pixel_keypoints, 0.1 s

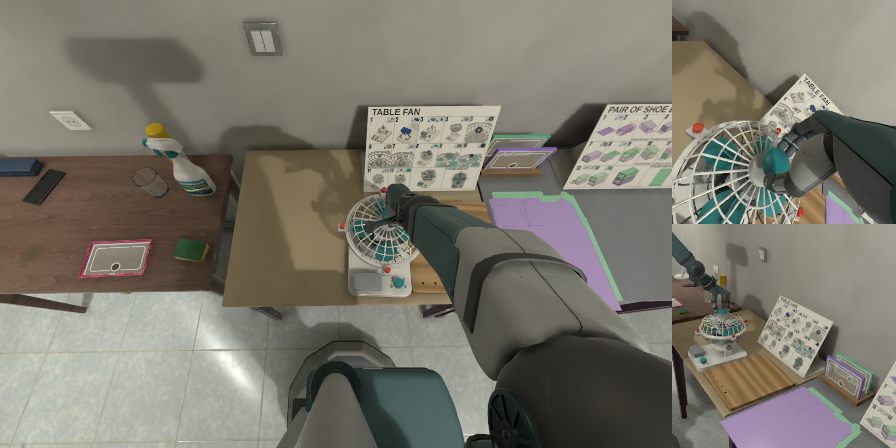R 143 -27 703, 2 43 90, 4 -90 42, 38, tips 15 20 124, 21 72 125, 4 72 125. Base. Head 90 65. Camera 884, 0 -42 -91

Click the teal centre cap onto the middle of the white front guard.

R561448508553495512552474503t501513498i500491498m500496499 B500500500
